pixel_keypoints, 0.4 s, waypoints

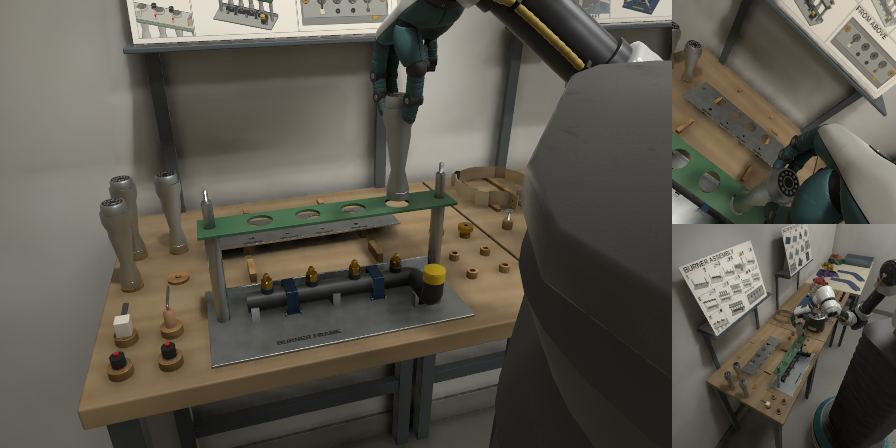R 76 -141 583, 2 90 44, -34 -41 85, 31, tips 15 23 124, 24 69 125, 6 69 125, -10 43 56, -22 42 51. Base. Camera 393, -2 -90 -44

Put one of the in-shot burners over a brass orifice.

R570173505571340516557330494t501520495i499490498m500490497r500500500l501499500
